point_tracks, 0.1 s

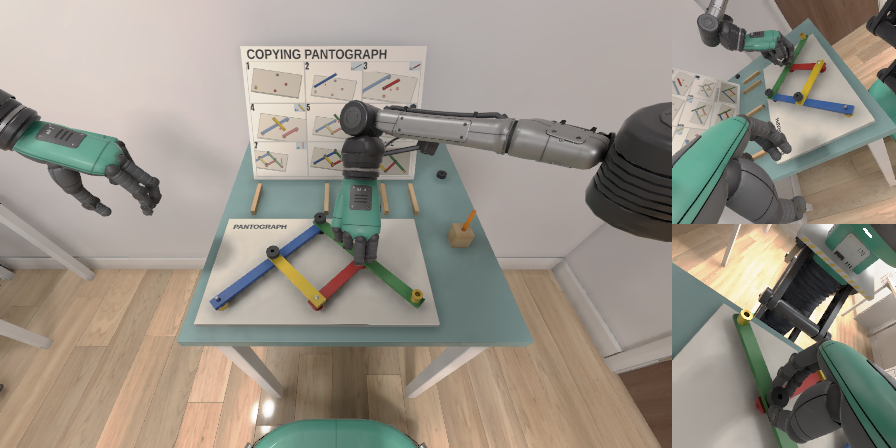R 51 47 500, 1 64 77, -8 77 -64, 16, tips 15 31 124, 23 63 126, 6 61 125, -10 43 56, -22 42 51. L -333 -27 429, 0 65 76, -99 12 -10, 50, tips 15 -14 124, 24 -80 125, 6 -80 126, -10 -40 66, -21 -39 59. Base. Head 0 40. Camera 474, 0 -64 -77
0: (368.4, 203.1, 0.408)
1: (363.0, 240.3, 0.512)
2: (362.6, 256.6, 0.489)
3: (0.015, 0.031, 0.124)
4: (0.023, 0.063, 0.126)
5: (0.006, 0.061, 0.125)
6: (-0.010, 0.043, 0.056)
7: (-0.022, 0.042, 0.051)
10: (67.6, 138.8, 0.337)
11: (100.6, 208.5, 0.425)
12: (148.0, 203.5, 0.432)
13: (0.015, -0.014, 0.124)
14: (0.024, -0.080, 0.125)
15: (0.006, -0.080, 0.126)
16: (-0.010, -0.040, 0.066)
17: (-0.021, -0.039, 0.059)
base: (0.000, 0.000, 0.000)
head: (0.001, 0.705)

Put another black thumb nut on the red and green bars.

0: (368.9, 203.6, 0.409)
1: (364.0, 244.2, 0.508)
2: (362.5, 253.5, 0.495)
3: (0.016, 0.043, 0.120)
4: (0.022, 0.055, 0.123)
5: (0.006, 0.056, 0.123)
7: (-0.021, 0.041, 0.051)
10: (67.6, 138.5, 0.337)
11: (100.6, 208.3, 0.425)
12: (148.0, 203.3, 0.432)
